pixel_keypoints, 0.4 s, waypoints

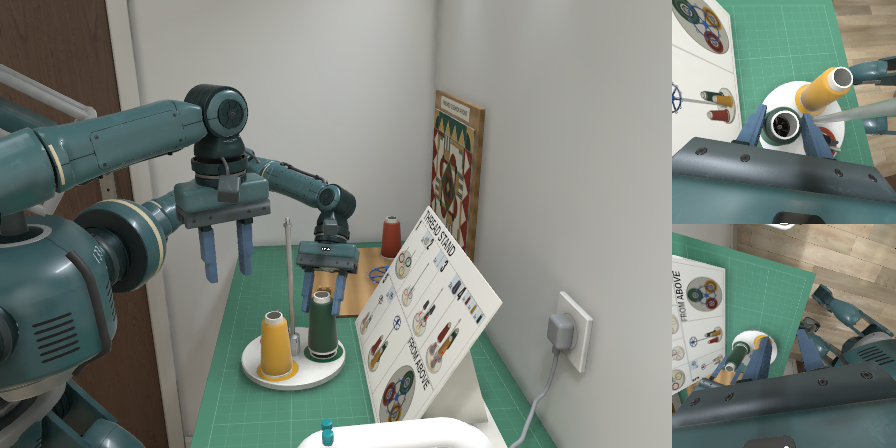R -144 59 735, 1 94 33, -86 18 -48, 36. L -28 156 1024, -14 95 -28, -96 -6 27, 48. Base. Camera 605, -1 -94 -33

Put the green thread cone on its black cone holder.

R385435500 L493538503469627502500632504
